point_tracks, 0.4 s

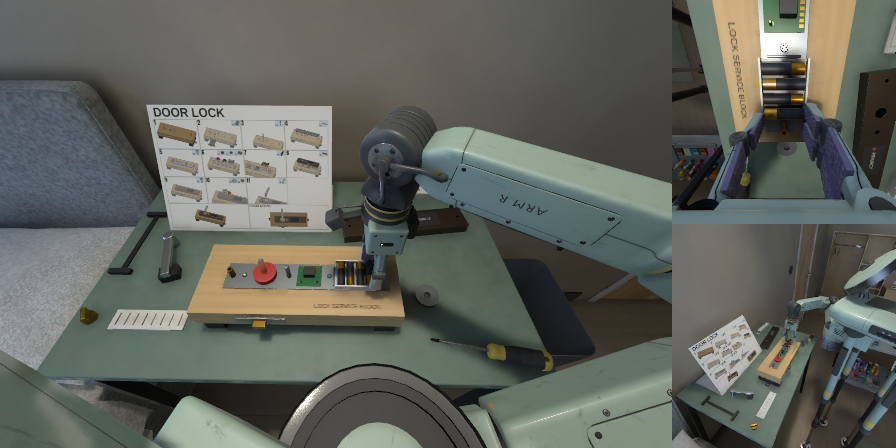R 70 77 481, 0 67 74, 2 -74 67, 49. Base. Head 22 48. Camera 533, 0 -67 -74
0: (382.7, 221.0, 0.392)
1: (375.3, 282.9, 0.458)
2: (372.5, 250.4, 0.504)
base: (0.000, 0.000, 0.000)
head: (0.383, 0.839)

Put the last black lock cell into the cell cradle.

0: (382.3, 222.5, 0.394)
1: (374.8, 281.5, 0.463)
2: (372.4, 253.4, 0.503)
head: (0.380, 0.838)
